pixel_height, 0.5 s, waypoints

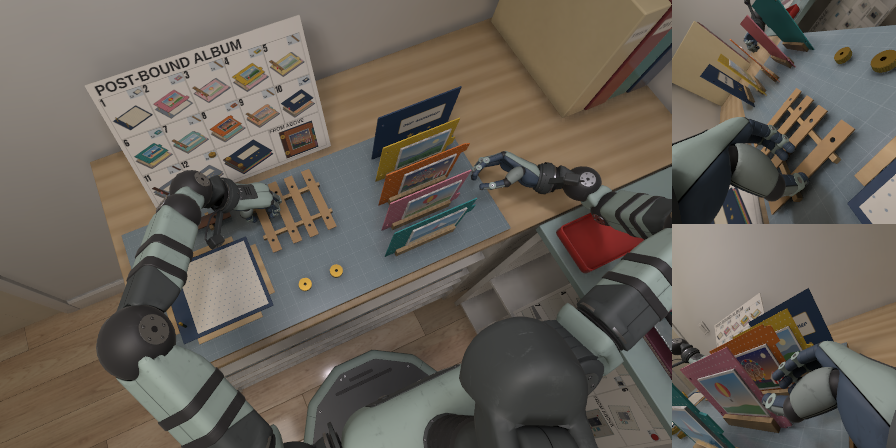R 305 849 434, -90 16 -40, -42 -4 91, 17, tips 13 24 104, 18 54 105, 3 54 105, -10 55 102. L -147 890 369, 1 100 0, -91 1 -41, 26, tips 13 -20 105, 20 -58 105, 5 -59 105, -9 -34 55. Base. Camera 952, 1 93 37, 100 -1 0

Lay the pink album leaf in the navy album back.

R452190092499500500501t500500500i500500500m500500500r500500500 L264218033501500500501t500500500i500499500m500500500r500500500 B500500500
